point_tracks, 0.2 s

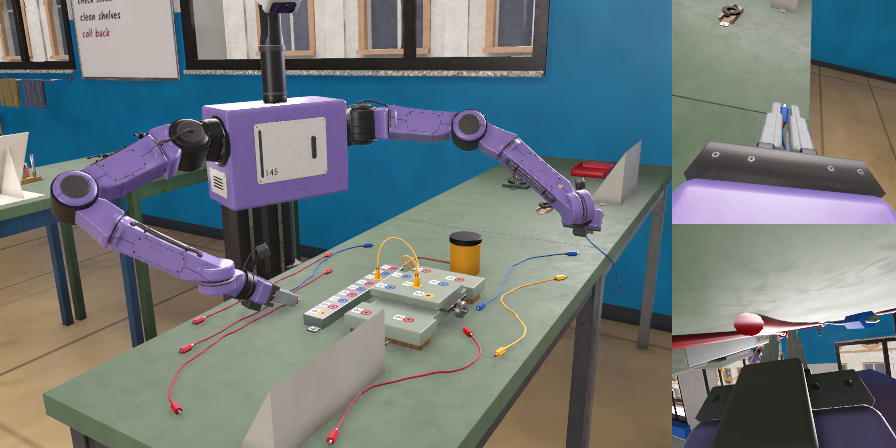R -109 174 1478, 69 30 65, -62 -21 76, 12. L 700 10 1759, 47 25 84, 85 13 -51, 12. Base. Camera 605, -3 -96 -29
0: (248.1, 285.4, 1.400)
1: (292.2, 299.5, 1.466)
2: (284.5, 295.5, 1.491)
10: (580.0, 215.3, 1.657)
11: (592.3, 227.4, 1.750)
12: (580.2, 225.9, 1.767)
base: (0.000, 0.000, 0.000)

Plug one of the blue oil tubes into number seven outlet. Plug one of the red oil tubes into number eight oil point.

0: (248.0, 285.5, 1.400)
1: (290.7, 298.8, 1.471)
2: (285.8, 296.3, 1.486)
10: (580.0, 214.8, 1.658)
11: (590.1, 226.6, 1.754)
12: (582.5, 225.6, 1.764)
base: (0.000, 0.000, -0.001)
